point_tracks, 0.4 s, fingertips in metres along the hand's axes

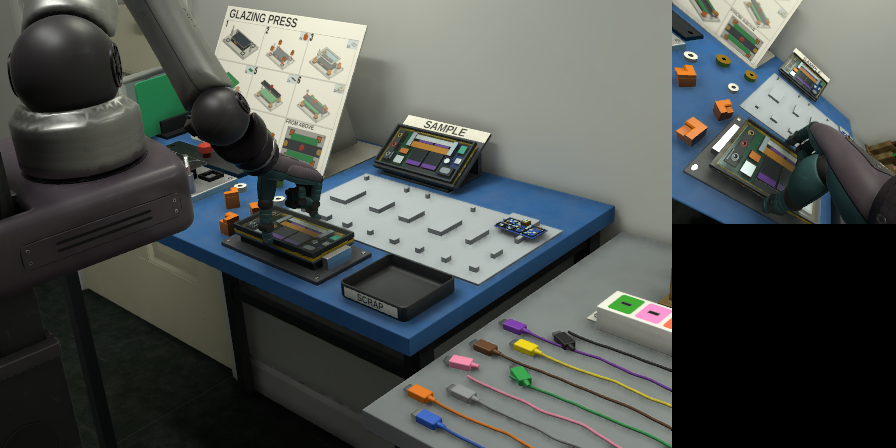R -67 1 1383, 8 90 42, 70 -35 62, 57, tips 14 -1 125, 15 96 127, 6 45 63, -10 43 56, -22 42 51. Base. Camera 617, -8 -90 -42
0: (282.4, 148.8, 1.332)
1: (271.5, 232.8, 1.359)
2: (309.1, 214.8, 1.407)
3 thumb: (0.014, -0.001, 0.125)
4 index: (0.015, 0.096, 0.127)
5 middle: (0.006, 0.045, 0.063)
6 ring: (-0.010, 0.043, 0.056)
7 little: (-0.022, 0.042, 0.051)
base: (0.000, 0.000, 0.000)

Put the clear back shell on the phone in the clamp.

0: (282.5, 149.2, 1.333)
1: (268.6, 234.6, 1.356)
2: (312.0, 213.8, 1.411)
3 thumb: (0.014, -0.011, 0.123)
4 index: (0.015, 0.105, 0.124)
5 middle: (0.006, 0.044, 0.068)
6 ring: (-0.010, 0.041, 0.059)
7 little: (-0.022, 0.040, 0.054)
